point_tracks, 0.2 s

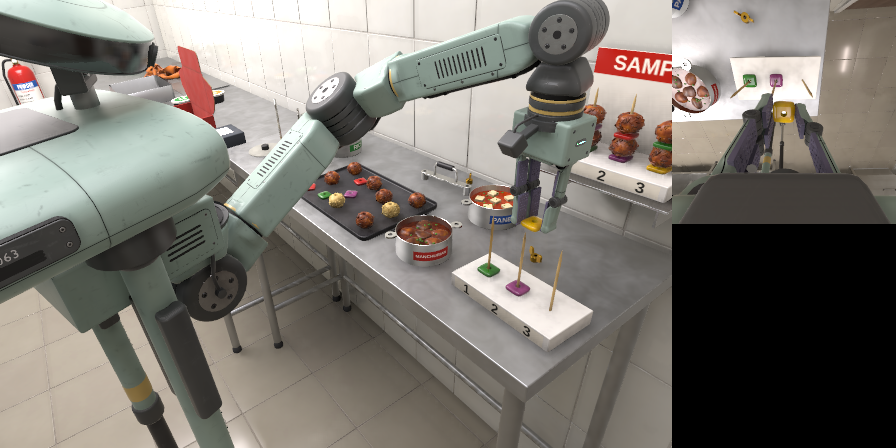R 287 -14 645, 9 85 52, 50 42 -76, 28. Base. Camera 536, -10 -85 -52
0: (550.0, 132.8, 0.582)
1: (522.8, 206.5, 0.663)
2: (550.9, 219.9, 0.627)
base: (0.000, 0.000, 0.000)

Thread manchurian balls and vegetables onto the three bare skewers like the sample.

0: (577.6, 142.5, 0.561)
1: (547.4, 217.9, 0.641)
2: (576.9, 231.6, 0.606)
